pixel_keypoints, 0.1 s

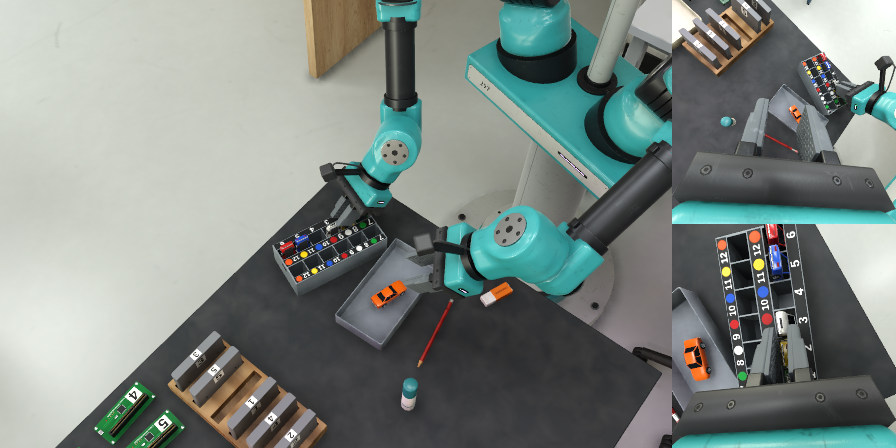R 15 -15 1495, -51 69 50, -49 -72 49, 10. L 125 72 1158, -69 24 68, 12 -89 44, 33. Camera 1332, -3 -54 -84

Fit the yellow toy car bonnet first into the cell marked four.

R540419498510492500504480497
